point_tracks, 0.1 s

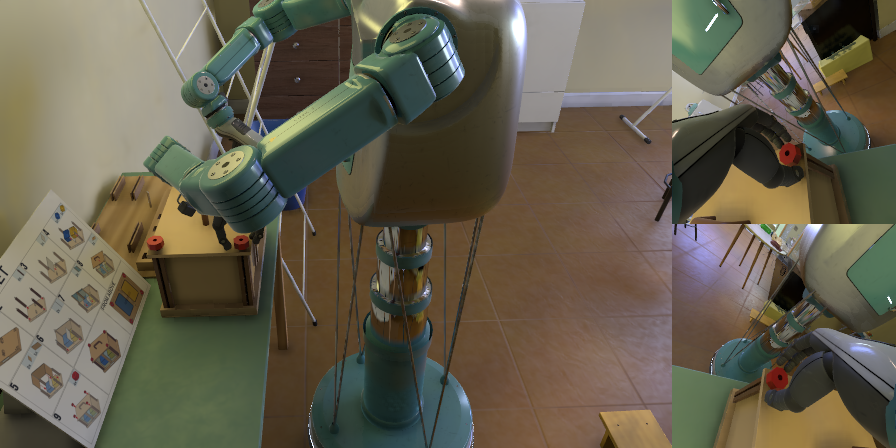R -197 -122 1348, 0 82 57, 93 20 -30, 41, tips 15 19 124, 24 75 125, 6 75 125. L -188 32 1127, 0 83 56, -89 27 -38, 40, tips 15 -19 124, 23 -75 125, 6 -75 125. Base. Camera 1597, -1 -82 -57
0: (247.2, 124.7, 1.279)
1: (240.5, 169.1, 1.357)
2: (263.3, 173.6, 1.339)
3: (0.015, 0.019, 0.124)
4: (0.024, 0.075, 0.125)
5: (0.006, 0.075, 0.125)
10: (233.6, 186.7, 1.059)
11: (225.3, 243.2, 1.116)
12: (254.2, 234.8, 1.138)
13: (0.015, -0.019, 0.124)
14: (0.023, -0.075, 0.125)
15: (0.006, -0.075, 0.125)
base: (0.000, 0.000, 0.000)

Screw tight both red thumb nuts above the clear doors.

0: (247.7, 124.7, 1.279)
1: (239.2, 171.7, 1.346)
2: (265.4, 170.9, 1.349)
3: (0.014, 0.019, 0.124)
4: (0.024, 0.076, 0.125)
10: (233.7, 187.2, 1.058)
11: (228.8, 246.6, 1.107)
12: (251.0, 232.1, 1.146)
14: (0.023, -0.074, 0.125)
15: (0.006, -0.074, 0.125)
